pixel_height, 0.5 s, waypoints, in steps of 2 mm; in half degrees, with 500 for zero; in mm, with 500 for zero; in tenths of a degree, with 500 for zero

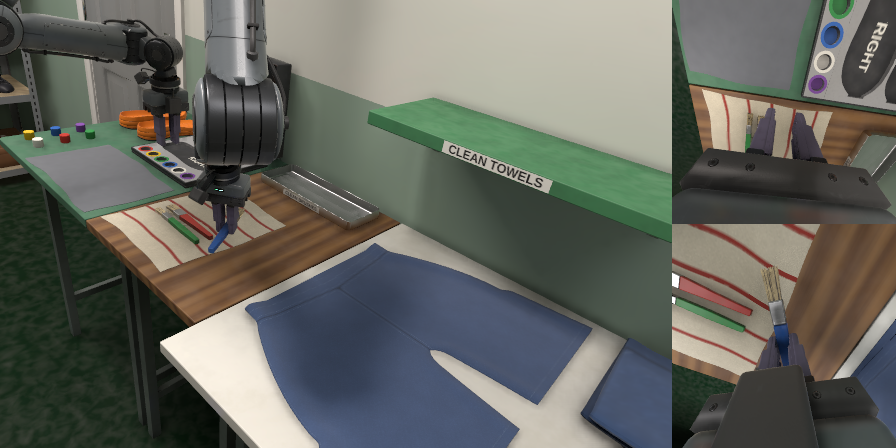R -169 530 884, 3 99 15, 99 0 -16, 16. L -368 456 1150, 0 100 0, 70 0 71, 26. Base. Camera 1426, 6 49 87, 99 -12 0

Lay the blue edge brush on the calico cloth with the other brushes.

R195200448500411501484 L167138485 B500500500
